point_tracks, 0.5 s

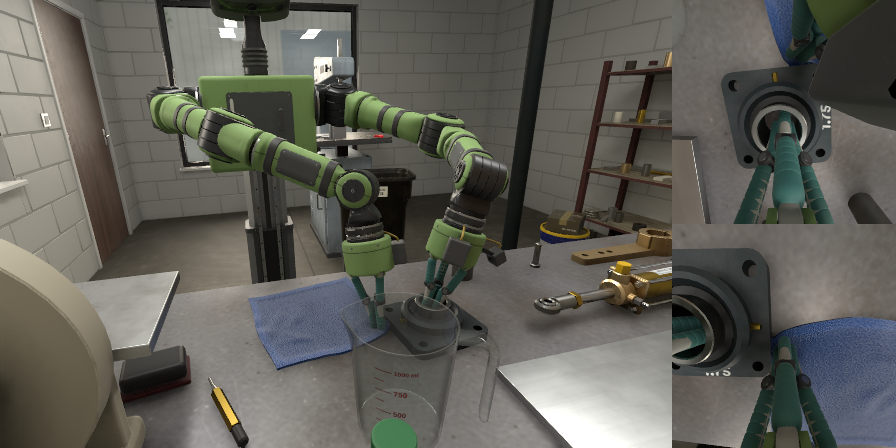R 73 167 610, 16 98 11, -60 19 -78, 2. L 162 141 607, -28 93 23, -67 -36 65, 6. Camera 372, -3 -95 -32
0: (367.0, 252.4, 0.597)
1: (380.8, 317.7, 0.619)
2: (374.3, 322.8, 0.601)
10: (454.5, 240.9, 0.580)
11: (423.1, 301.6, 0.615)
12: (435.7, 309.2, 0.599)

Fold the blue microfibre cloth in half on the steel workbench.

0: (363.6, 263.3, 0.600)
1: (376.8, 327.7, 0.623)
2: (370.8, 332.7, 0.607)
10: (468.4, 241.4, 0.583)
11: (437.5, 302.4, 0.617)
12: (447.6, 308.4, 0.604)
